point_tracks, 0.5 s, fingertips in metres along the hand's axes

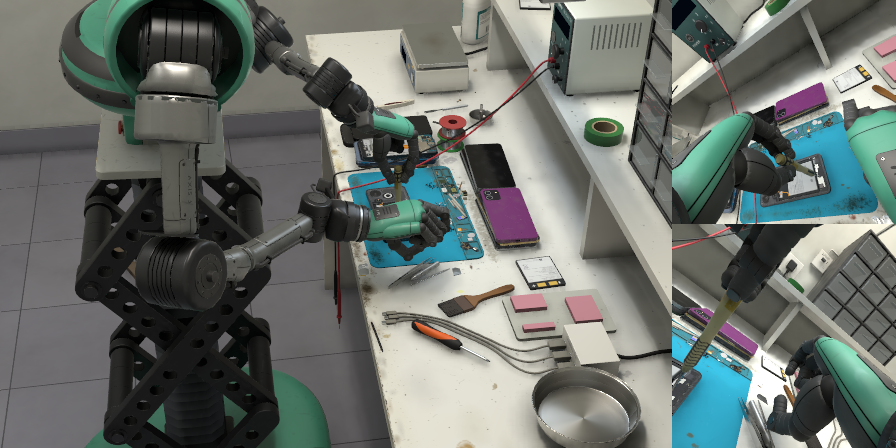R 162 36 1797, 62 59 52, 77 -57 -27, 16, tips 17 25 106, 17 68 107, 6 44 74, -10 41 66, -21 39 60. L 102 -82 1832, 7 82 56, -92 27 -28, 5, tips 15 -38 124, 23 -57 125, 6 -58 125, -10 -43 57, -22 -42 52. Base. Camera 1888, -1 -81 -58
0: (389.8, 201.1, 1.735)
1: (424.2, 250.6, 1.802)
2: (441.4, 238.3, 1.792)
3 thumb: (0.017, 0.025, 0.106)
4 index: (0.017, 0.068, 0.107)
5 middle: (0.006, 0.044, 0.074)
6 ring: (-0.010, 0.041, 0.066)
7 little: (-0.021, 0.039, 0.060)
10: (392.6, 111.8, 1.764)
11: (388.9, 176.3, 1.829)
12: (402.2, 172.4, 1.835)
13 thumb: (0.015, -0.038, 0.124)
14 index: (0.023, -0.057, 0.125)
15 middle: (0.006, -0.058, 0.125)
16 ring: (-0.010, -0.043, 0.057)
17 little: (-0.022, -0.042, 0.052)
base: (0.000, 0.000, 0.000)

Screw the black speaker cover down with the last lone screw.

3 thumb: (0.017, 0.025, 0.107)
4 index: (0.017, 0.068, 0.108)
10: (393.8, 111.4, 1.766)
11: (391.4, 175.5, 1.831)
12: (402.1, 172.4, 1.837)
13 thumb: (0.016, -0.047, 0.121)
14 index: (0.022, -0.052, 0.123)
15 middle: (0.006, -0.053, 0.123)
16 ring: (-0.010, -0.043, 0.056)
17 little: (-0.022, -0.042, 0.051)
